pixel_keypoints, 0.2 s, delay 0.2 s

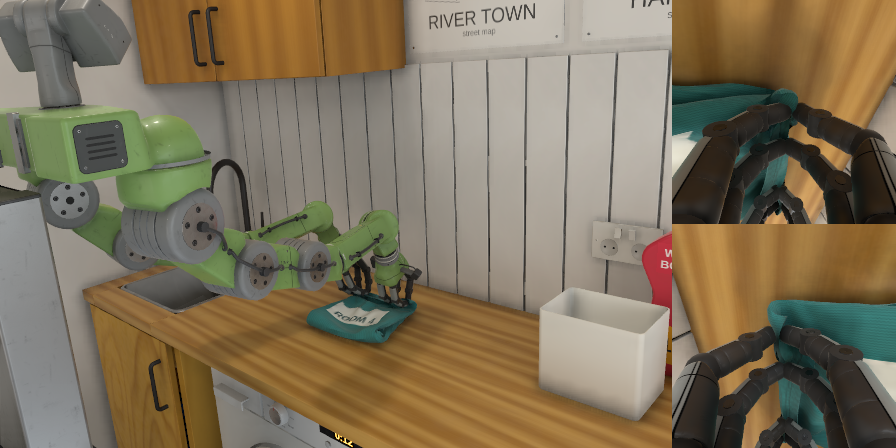R 164 194 1581, 26 74 62, -55 64 -53, 0, tips 18 -13 146, 18 4 148, -18 4 147, -18 -5 147. L 68 178 1659, 45 77 44, 51 -63 58, 0, tips 18 14 145, 18 -2 145, -18 -3 146, -18 6 147. Base. Camera 1567, -8 -96 -27

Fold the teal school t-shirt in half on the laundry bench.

R552562500566601504558619496t500492500i500517498m500516500r500485500 L504546500527588504520605496t500507501i500480502m500483501r500514500 B500500500
